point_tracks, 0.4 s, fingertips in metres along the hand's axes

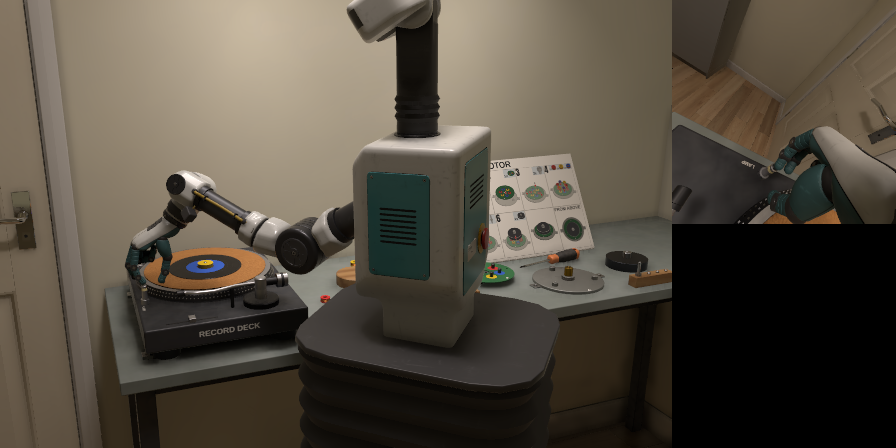R -411 120 1616, -3 96 29, -98 3 -21, 26, tips 15 25 125, 23 64 124, 6 68 125, -10 41 66, -21 40 59. Base. Camera 716, -1 -96 -29
0: (147.7, 225.2, 1.582)
1: (160.7, 276.3, 1.621)
2: (139.4, 277.3, 1.611)
3 thumb: (0.015, 0.025, 0.125)
4 index: (0.023, 0.064, 0.124)
5 middle: (0.006, 0.068, 0.125)
6 ring: (-0.010, 0.041, 0.066)
7 little: (-0.021, 0.040, 0.059)
base: (0.000, 0.000, 0.000)

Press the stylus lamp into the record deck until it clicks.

0: (148.3, 227.6, 1.584)
1: (164.3, 278.2, 1.623)
2: (140.9, 280.0, 1.613)
4 index: (0.024, 0.074, 0.127)
7 little: (-0.022, 0.040, 0.058)
